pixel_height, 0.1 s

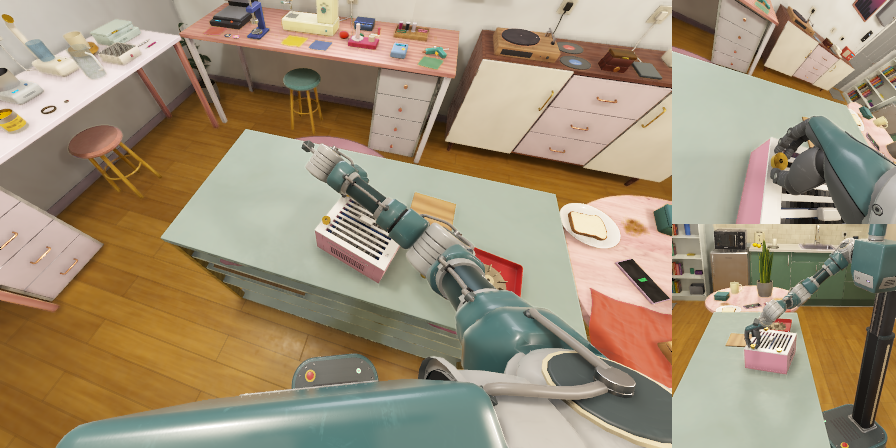R 43 606 501, -1 100 1, 78 1 62, 19, tips 16 27 125, 24 60 126, 6 61 125, -10 43 56, -22 42 51. Base. Head -5 58. Camera 738, 0 85 53, 100 0 0

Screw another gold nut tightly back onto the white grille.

R349190132500500500503t500499500i500502500m500502500r500500500l500500500 B500500500 E501499
